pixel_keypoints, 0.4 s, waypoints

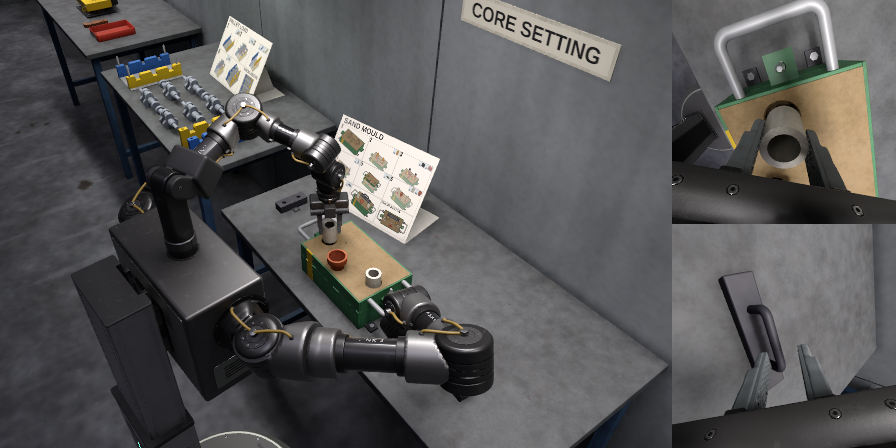R 260 313 1431, 56 38 74, 66 -75 -11, 31. L -19 15 1724, 1 77 64, 100 -6 5, 43. Base. Camera 1269, -1 -77 -64

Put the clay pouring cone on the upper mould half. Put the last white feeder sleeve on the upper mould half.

R581669501596697501610674501 L492458501501505500484507501 B500500500
